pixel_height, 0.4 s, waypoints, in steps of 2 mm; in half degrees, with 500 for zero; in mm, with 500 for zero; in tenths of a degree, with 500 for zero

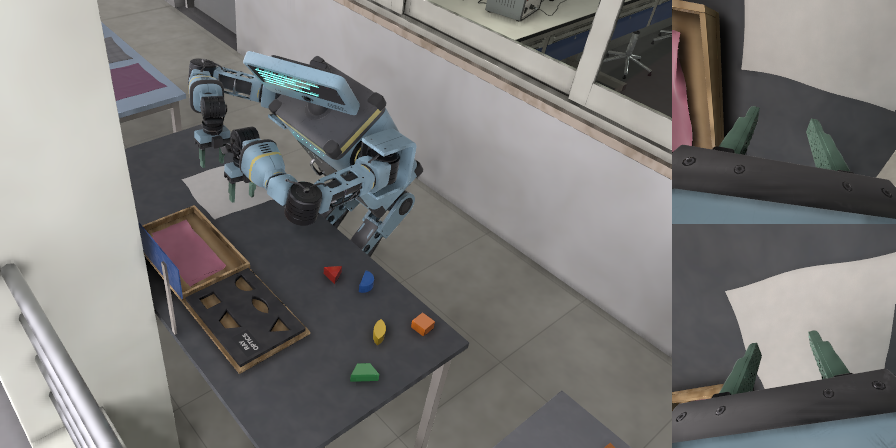R -352 1263 1805, -7 100 -6, 81 9 57, 60. L -229 1263 1623, -8 100 -6, 81 10 57, 60. Base. Camera 2153, 4 64 76, 100 -6 0

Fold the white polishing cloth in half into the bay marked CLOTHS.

R214150444506502492500 L242183444506502493500 B500500500
